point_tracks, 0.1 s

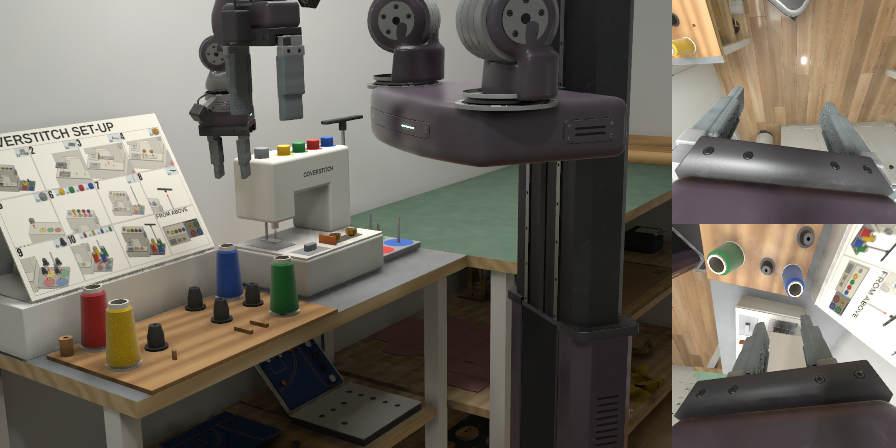R -194 -100 1685, 7 94 34, -97 -2 24, 41. L -85 -141 1085, 3 97 22, 63 15 -76, 94. Base. Camera 537, -3 -97 -23
0: (224.4, 106.8, 1.644)
1: (246.8, 169.9, 1.677)
2: (216.1, 169.7, 1.692)
10: (259.2, 3.6, 1.059)
11: (292.4, 108.8, 1.042)
12: (238.4, 103.6, 1.129)
base: (0.000, 0.000, 0.000)

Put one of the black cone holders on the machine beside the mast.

0: (212.7, 125.8, 1.611)
1: (234.6, 190.3, 1.643)
2: (202.8, 190.0, 1.655)
10: (259.0, 3.7, 1.058)
11: (292.2, 109.0, 1.042)
12: (238.3, 103.7, 1.129)
